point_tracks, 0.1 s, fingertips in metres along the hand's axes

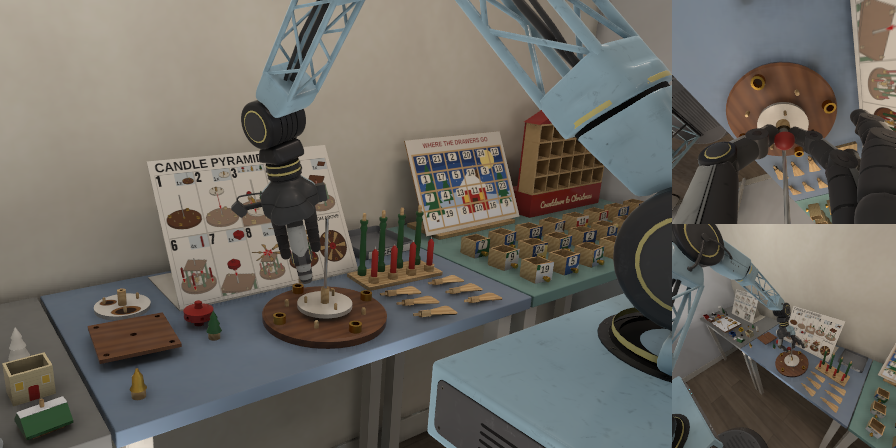R -59 79 1153, 16 91 37, -13 -35 93, 11, tips 0 -19 175, 30 95 176, 0 15 177, -30 98 175. Camera 534, 3 -95 -30
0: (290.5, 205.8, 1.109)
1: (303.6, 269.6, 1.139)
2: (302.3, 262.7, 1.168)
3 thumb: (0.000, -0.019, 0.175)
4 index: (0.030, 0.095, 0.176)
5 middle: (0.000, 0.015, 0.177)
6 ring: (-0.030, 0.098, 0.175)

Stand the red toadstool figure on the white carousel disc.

0: (292.5, 215.9, 1.120)
1: (305.2, 277.4, 1.156)
2: (304.3, 272.8, 1.175)
3 thumb: (0.000, -0.010, 0.171)
5 middle: (0.000, 0.002, 0.171)
6 ring: (-0.030, 0.095, 0.177)
